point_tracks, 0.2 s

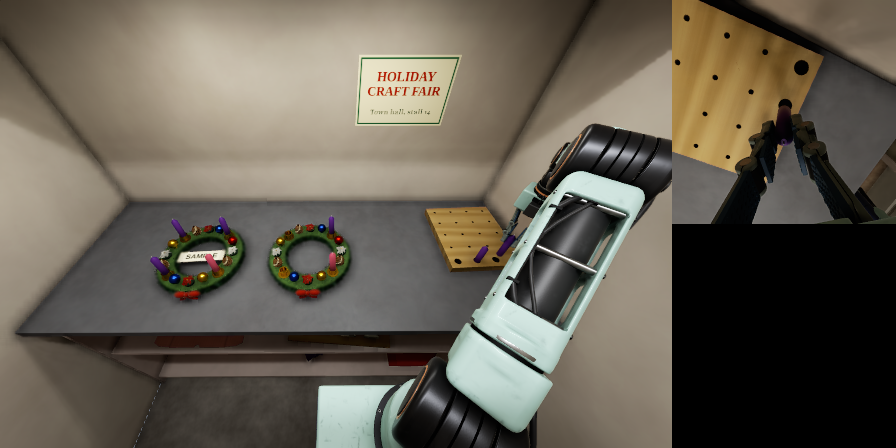R 553 45 776, 0 69 72, 65 55 -53, 18. Base. Camera 727, 0 -70 -72
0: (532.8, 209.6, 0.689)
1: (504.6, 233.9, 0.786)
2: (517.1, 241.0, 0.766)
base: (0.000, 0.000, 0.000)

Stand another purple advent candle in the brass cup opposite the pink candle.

0: (536.0, 195.7, 0.656)
1: (507.6, 223.7, 0.750)
2: (517.8, 229.2, 0.735)
